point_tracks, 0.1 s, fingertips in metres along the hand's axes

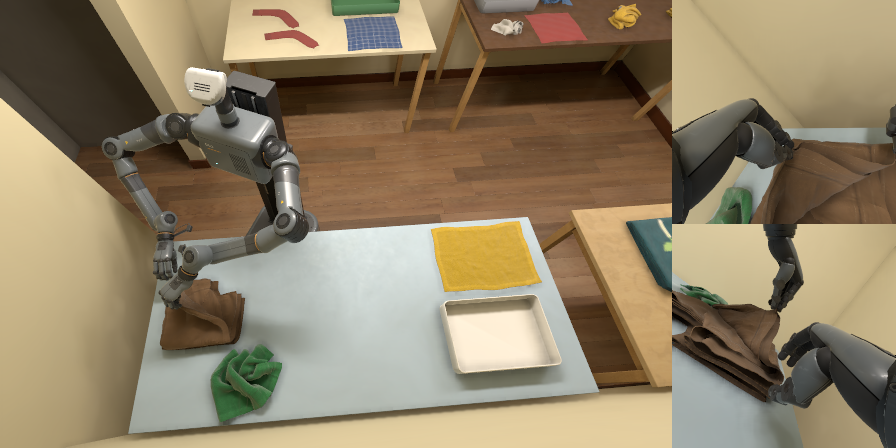R -674 203 1317, 7 93 37, 8 36 -93, 41, tips 17 18 123, 26 76 124, 6 76 125, -15 76 121. L -590 277 1171, -21 66 73, 62 -49 62, 0, tips 16 -40 124, 24 -52 125, 6 -48 125, -13 -47 121. Base. Camera 1329, 0 -47 -88
0: (163.5, 246.0, 1.273)
1: (174.1, 268.5, 1.346)
2: (168.1, 276.1, 1.289)
3 thumb: (0.017, 0.018, 0.123)
4 index: (0.026, 0.076, 0.124)
5 middle: (0.006, 0.076, 0.125)
6 ring: (-0.015, 0.076, 0.121)
10: (168.1, 281.7, 1.084)
11: (176.3, 297.1, 1.177)
12: (171.2, 300.6, 1.165)
13 thumb: (0.016, -0.040, 0.124)
14 index: (0.024, -0.052, 0.125)
15 middle: (0.006, -0.048, 0.125)
16 ring: (-0.013, -0.047, 0.121)
base: (0.000, 0.000, 0.000)

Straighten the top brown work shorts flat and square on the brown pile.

3 thumb: (0.017, 0.019, 0.123)
4 index: (0.026, 0.075, 0.124)
10: (172.6, 276.9, 1.089)
11: (178.6, 293.8, 1.178)
12: (173.4, 296.9, 1.165)
13 thumb: (0.017, -0.051, 0.121)
14 index: (0.023, -0.043, 0.123)
15 middle: (0.006, -0.045, 0.124)
16 ring: (-0.013, -0.048, 0.121)
